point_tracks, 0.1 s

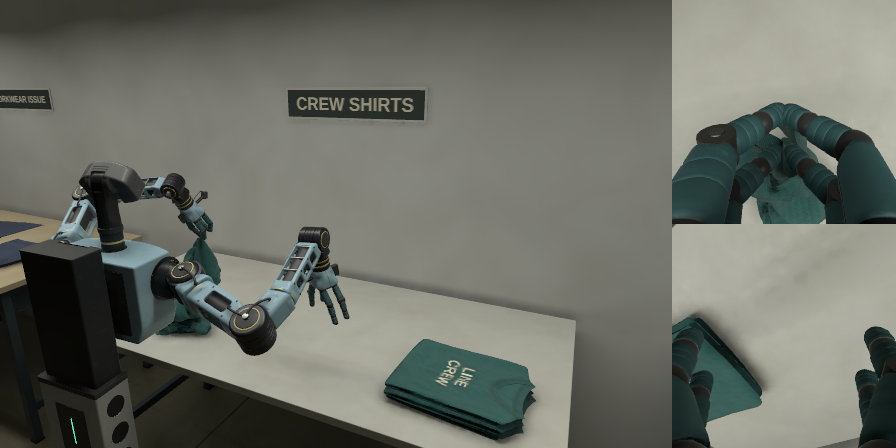R -22 242 1388, 17 91 37, -52 -23 82, 112, tips 19 -66 131, 19 66 131, -19 66 131, -19 -66 131. L -474 29 1758, 32 71 63, 79 17 -59, 0, tips 19 4 131, 19 -4 133, -19 -7 133, -19 7 133. Base. Camera 865, -2 -95 -30
0: (319.9, 270.7, 1.344)
1: (339.5, 316.4, 1.334)
2: (316.2, 299.1, 1.442)
3: (0.019, -0.066, 0.131)
4: (0.019, 0.066, 0.131)
5: (-0.019, 0.066, 0.131)
6: (-0.019, -0.066, 0.131)
10: (187.5, 207.1, 1.683)
11: (206.2, 231.6, 1.752)
12: (202.8, 230.6, 1.764)
13: (0.019, 0.004, 0.131)
14: (0.019, -0.004, 0.133)
15: (-0.019, -0.007, 0.133)
16: (-0.019, 0.007, 0.133)
base: (0.000, 0.000, 0.000)

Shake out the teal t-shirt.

0: (319.9, 270.7, 1.344)
1: (339.5, 316.4, 1.334)
2: (316.3, 299.1, 1.442)
10: (187.5, 207.0, 1.683)
11: (206.2, 231.5, 1.752)
12: (202.8, 230.5, 1.764)
13: (0.019, -0.022, 0.113)
14: (0.019, 0.036, 0.099)
15: (-0.019, 0.035, 0.098)
16: (-0.019, -0.036, 0.099)
